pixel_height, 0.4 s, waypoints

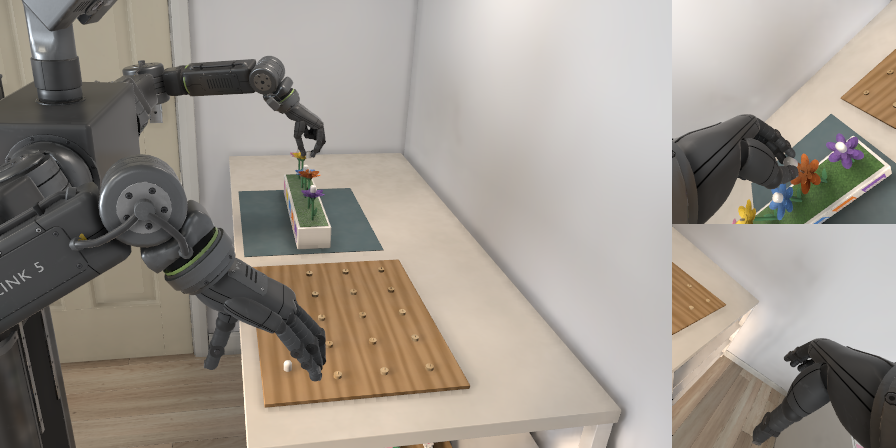R -57 375 482, 0 100 0, 100 0 8, 81, tips 13 -10 103, 18 89 104, 3 90 105, -11 90 102, -24 88 86. L -46 453 1370, -1 100 0, -99 -1 -16, 9, tips 12 -28 105, 20 -48 106, 5 -49 105, -8 -34 53, -18 -33 47. Base. Camera 661, 2 42 91, 100 -4 0

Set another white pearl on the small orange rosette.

R262358286 L308150207501500500491t500496499i499503499m500501500r500500501l500500500 B500500500
